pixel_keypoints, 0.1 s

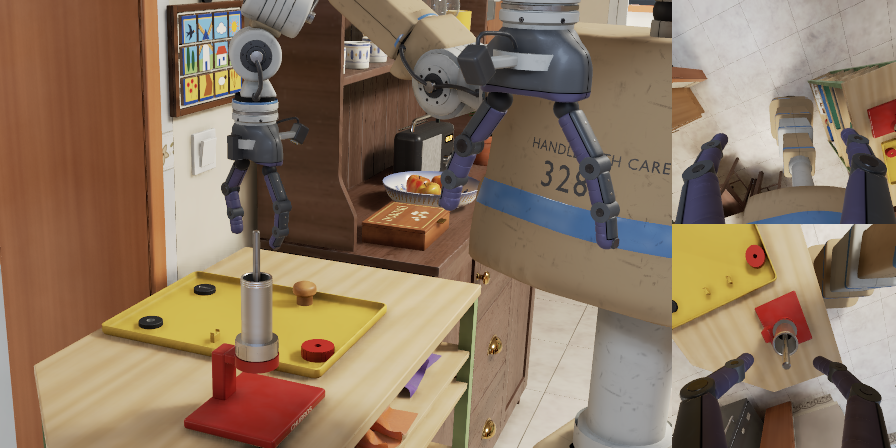R -107 9 1231, -2 96 28, 66 22 -72, 69, tips 0 -44 146, 0 42 147. L 153 -10 745, -2 96 28, -72 -21 66, 126, tips 0 75 146, 0 -74 147. Base. Camera 633, 2 -96 -28

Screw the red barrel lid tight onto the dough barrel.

R412345513388466510441486514t500496500i500506499 L697258500 B500500500
